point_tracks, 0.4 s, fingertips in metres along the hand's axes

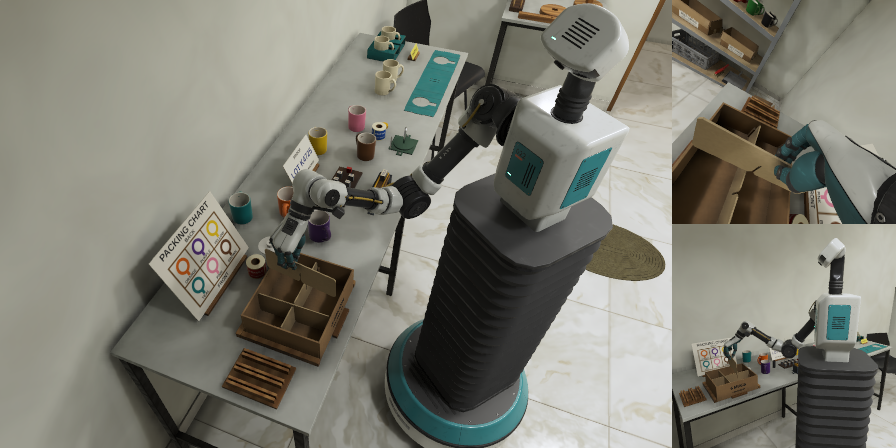R -118 106 1310, -4 72 70, -54 57 -62, 0, tips 15 40 124, 24 51 126, 6 53 125, -10 42 56, -22 42 51. Base. Camera 1227, 1 -68 -73
0: (290.1, 230.9, 1.227)
1: (293.6, 260.0, 1.317)
2: (289.1, 264.6, 1.304)
3 thumb: (0.015, 0.040, 0.124)
4 index: (0.024, 0.051, 0.126)
5 middle: (0.006, 0.053, 0.125)
6 ring: (-0.010, 0.042, 0.056)
7 little: (-0.022, 0.042, 0.051)
base: (0.000, 0.000, 0.000)

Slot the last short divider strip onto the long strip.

0: (290.3, 230.7, 1.227)
1: (293.8, 259.8, 1.317)
2: (289.4, 264.4, 1.304)
3 thumb: (0.017, 0.058, 0.116)
4 index: (0.021, 0.041, 0.121)
5 middle: (0.005, 0.045, 0.121)
6 ring: (-0.011, 0.042, 0.056)
base: (-0.026, -0.022, 0.000)
